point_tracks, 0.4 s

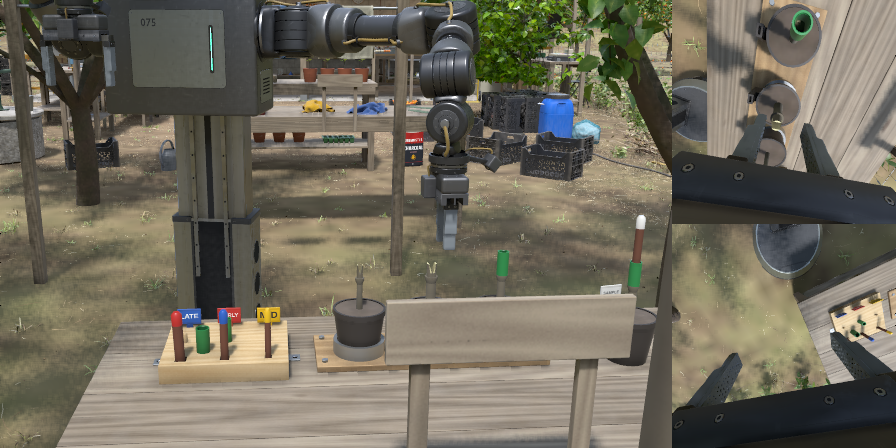R -494 -279 1416, 0 97 26, 99 4 -12, 110. L 194 26 1298, 0 97 26, 8 25 -96, 43. Base. Camera 588, 0 -97 -26
0: (74.0, 14.1, 1.384)
1: (47.7, 78.2, 1.424)
2: (111.6, 79.1, 1.408)
10: (447.4, 171.0, 1.267)
11: (448.7, 242.7, 1.267)
12: (440.7, 232.9, 1.328)
base: (0.000, 0.000, 0.000)

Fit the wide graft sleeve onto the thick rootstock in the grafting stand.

0: (74.2, 14.1, 1.384)
1: (47.9, 78.2, 1.424)
2: (111.7, 79.1, 1.408)
10: (385.5, 174.3, 1.254)
11: (386.5, 246.7, 1.254)
12: (381.4, 236.6, 1.315)
